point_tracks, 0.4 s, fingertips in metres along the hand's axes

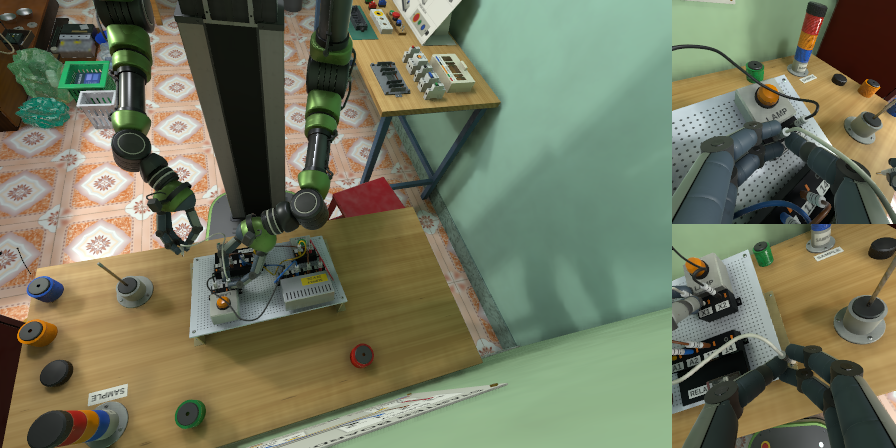R -363 51 745, 6 96 26, -100 7 -1, 0, tips 0 -5 144, 12 10 147, -12 0 144. L -234 122 696, -52 85 3, -85 -53 4, 2, tips 0 9 143, 12 -12 146, -12 -7 144. Base. Camera 801, 13 -50 -86
0: (172.8, 194.8, 0.714)
1: (186.8, 244.3, 0.745)
2: (178.4, 244.9, 0.745)
3 thumb: (0.000, -0.005, 0.144)
4 index: (0.012, 0.010, 0.147)
5 middle: (-0.012, 0.000, 0.144)
10: (257.5, 231.9, 0.691)
11: (225.7, 275.2, 0.696)
12: (233.8, 280.4, 0.695)
13 thumb: (0.000, 0.009, 0.143)
14 index: (0.012, -0.012, 0.146)
15 middle: (-0.012, -0.007, 0.144)
base: (0.000, 0.000, 0.000)

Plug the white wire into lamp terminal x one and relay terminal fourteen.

0: (171.2, 182.1, 0.684)
1: (196.4, 231.8, 0.709)
2: (187.8, 234.5, 0.708)
3 thumb: (0.000, 0.010, 0.136)
4 index: (0.012, -0.007, 0.140)
5 middle: (-0.012, -0.007, 0.140)
10: (270.3, 209.4, 0.690)
11: (235.8, 251.5, 0.694)
12: (249.9, 260.1, 0.693)
13 thumb: (0.000, 0.017, 0.145)
14 index: (0.012, -0.016, 0.147)
15 middle: (-0.012, -0.016, 0.147)
